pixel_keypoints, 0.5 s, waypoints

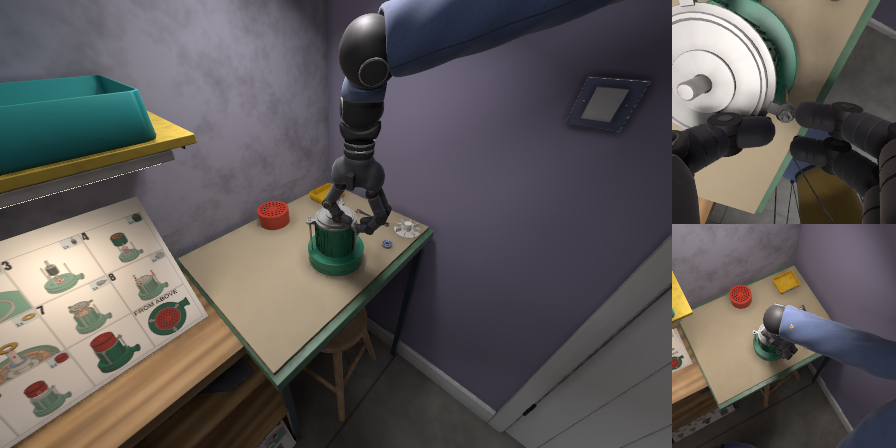R 45 5 617, 0 80 60, 92 23 -31, 13, tips 0 -18 158, 15 17 160, -15 16 160. Base. Head -8 36. Camera 534, 0 -80 -59

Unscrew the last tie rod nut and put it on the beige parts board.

R518432508513492524518507490t500500500i500500500m500501500 B500500500 E500500
